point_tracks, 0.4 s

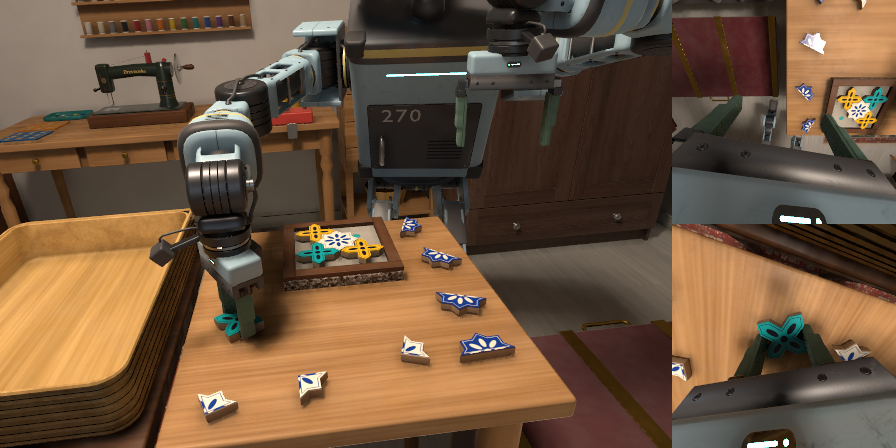R -145 140 683, 3 90 43, -59 -33 74, 50. L 249 -130 687, 5 90 44, -99 -1 14, 110. Base. Camera 432, -5 -90 -43
0: (226.4, 246.3, 0.631)
1: (248.0, 329.1, 0.657)
2: (227.5, 306.2, 0.708)
10: (510.5, 50.9, 0.635)
11: (456.7, 136.7, 0.696)
12: (547.0, 135.3, 0.678)
base: (0.000, 0.000, 0.000)

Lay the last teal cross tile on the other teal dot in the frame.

0: (225.7, 226.8, 0.622)
1: (245.7, 309.4, 0.652)
2: (228.5, 291.4, 0.695)
